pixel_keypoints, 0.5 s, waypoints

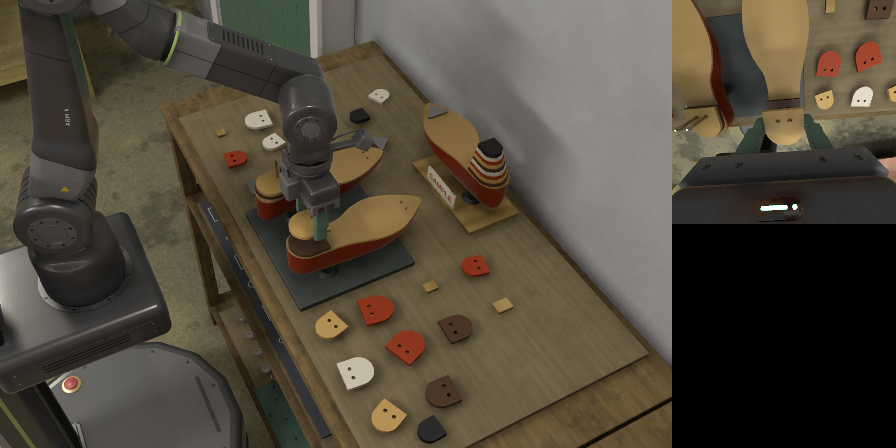R -39 -8 1188, 0 65 76, 45 68 -58, 55. Base. Camera 1919, 0 -66 -76

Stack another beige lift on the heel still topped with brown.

R474439525467495520484534527 B500500500
